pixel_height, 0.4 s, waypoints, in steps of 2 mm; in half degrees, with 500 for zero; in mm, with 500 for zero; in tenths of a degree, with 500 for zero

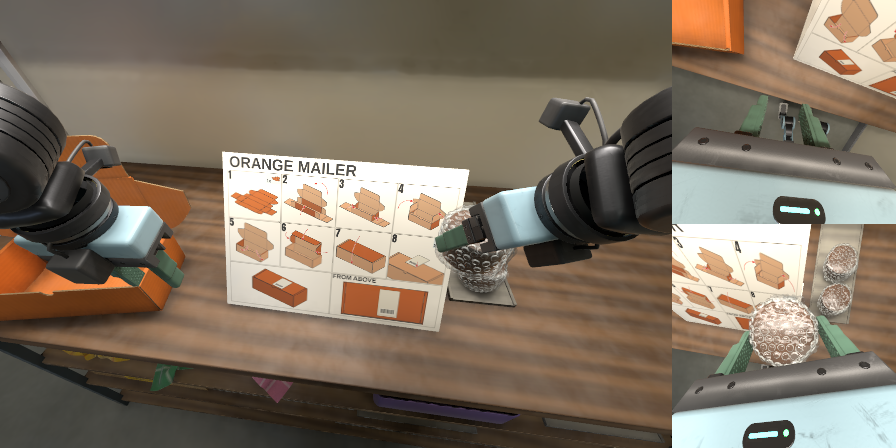R 183 249 234, -11 85 52, 98 -1 21, 86. L -242 294 205, 1 99 17, 100 0 -4, 45. Base. Camera 1318, 0 69 72, 100 0 0

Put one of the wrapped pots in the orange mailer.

R478236536500500500496 L152276512500500500500 B494537535
